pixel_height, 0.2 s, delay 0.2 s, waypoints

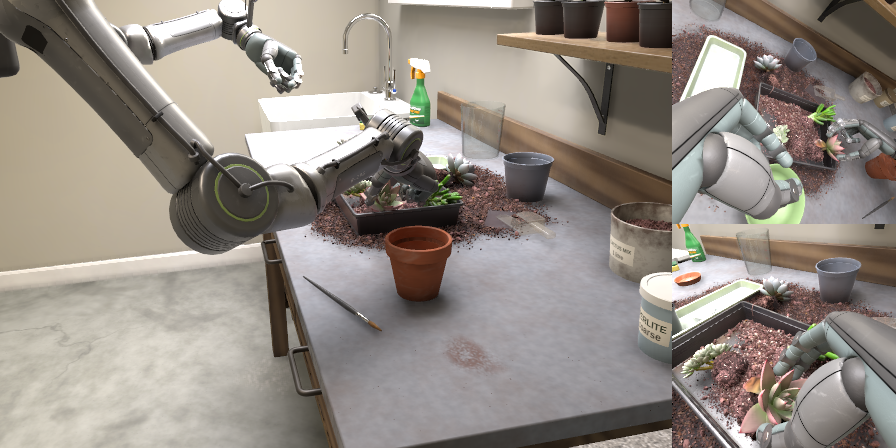R 87 374 1121, -36 77 53, 82 -1 57, 56, tips 19 16 148, 28 89 150, 8 92 149, -12 48 79, -26 47 71. L -121 185 1377, 11 45 -88, -87 -39 -30, 5, tips 18 -39 148, 19 -72 149, 7 -52 89, -12 -48 78, -26 -47 71. Camera 451, -1 36 93, 100 4 0

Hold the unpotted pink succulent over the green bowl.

R387193077500500500496t500499500i500490500m500500500r500500500l501500500 L284080266500499500501t500501500i499499500m500500500r499500501l500500500
